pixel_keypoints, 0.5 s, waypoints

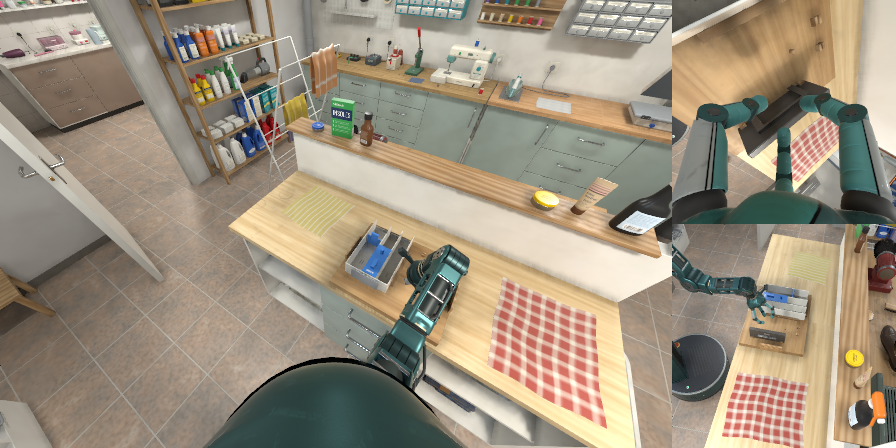R 300 183 804, 41 32 86, 91 -26 -33, 45, tips 0 -31 153, 27 15 152, -27 15 152. Base. Camera 869, 0 -66 -75

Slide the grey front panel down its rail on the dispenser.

R607594470594599479614581490t500500500i500501500m500501500 B500500500
